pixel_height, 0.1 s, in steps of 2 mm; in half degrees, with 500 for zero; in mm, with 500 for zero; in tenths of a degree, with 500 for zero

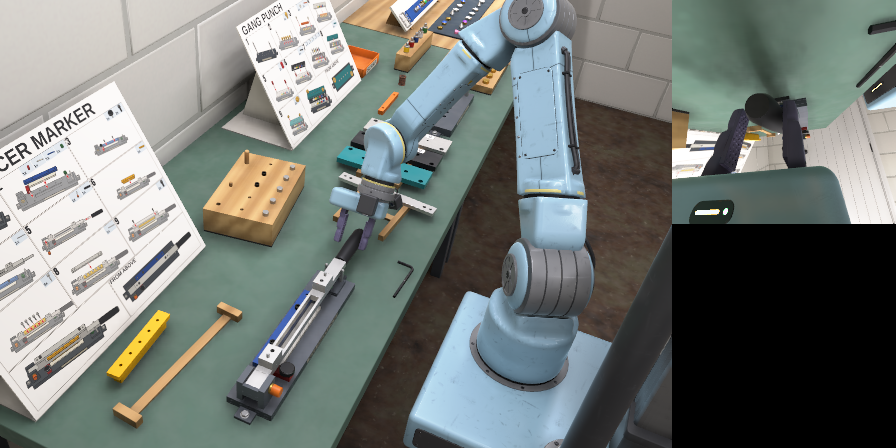R 116 813 977, -21 86 -46, 91 0 -41, 39. Base. Camera 1717, 5 62 78, 100 -9 0

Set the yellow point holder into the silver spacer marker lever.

R362242452 B500500500
